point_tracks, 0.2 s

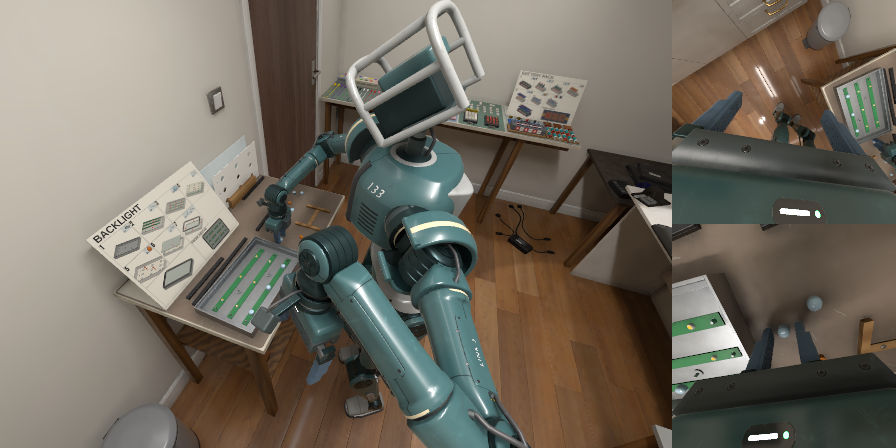R -216 51 1183, -5 72 69, 37 -63 68, 30. L -64 200 508, -26 78 57, -50 -61 61, 110. Base. Camera 884, 5 -72 -69
0: (277.0, 213.3, 1.100)
1: (276.2, 240.6, 1.165)
2: (282.6, 232.0, 1.200)
10: (312.1, 296.5, 0.439)
11: (281.4, 311.6, 0.548)
12: (314.9, 378.3, 0.469)
base: (0.000, 0.000, 0.000)

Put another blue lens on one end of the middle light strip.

0: (277.2, 214.5, 1.103)
1: (276.4, 241.6, 1.168)
2: (282.8, 233.1, 1.203)
10: (312.3, 296.5, 0.440)
11: (281.6, 311.6, 0.548)
12: (315.1, 378.3, 0.469)
